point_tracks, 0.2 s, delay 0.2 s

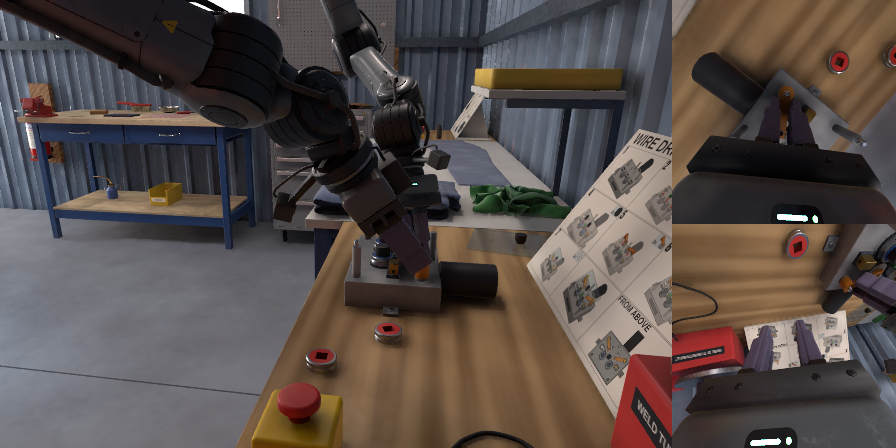R 89 31 554, 57 69 44, -13 -46 88, 34. L 128 47 754, 13 99 -8, -95 10 -31, 15. Base. Camera 359, 0 -95 -31
0: (353.8, 174.6, 0.501)
1: (416.8, 261.3, 0.530)
2: (404.3, 238.2, 0.578)
10: (404.0, 178.9, 0.764)
11: (404.8, 253.5, 0.749)
12: (424.5, 250.8, 0.760)
base: (0.000, 0.000, 0.000)

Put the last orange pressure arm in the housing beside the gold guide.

0: (353.8, 174.5, 0.501)
1: (416.8, 261.3, 0.531)
2: (404.3, 238.1, 0.578)
10: (403.7, 179.4, 0.765)
11: (400.4, 254.5, 0.748)
12: (428.4, 250.6, 0.763)
